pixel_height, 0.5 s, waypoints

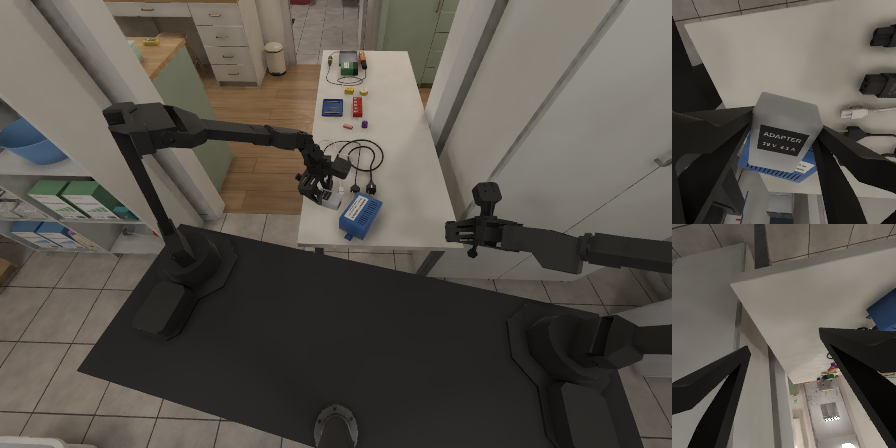R 339 572 366, 0 80 61, -100 2 -3, 66. L -39 602 506, 23 97 -11, 38 2 92, 49. Camera 694, 0 83 56, 100 0 0

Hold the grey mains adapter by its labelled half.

R459228122500500500500 L342201103500436501495
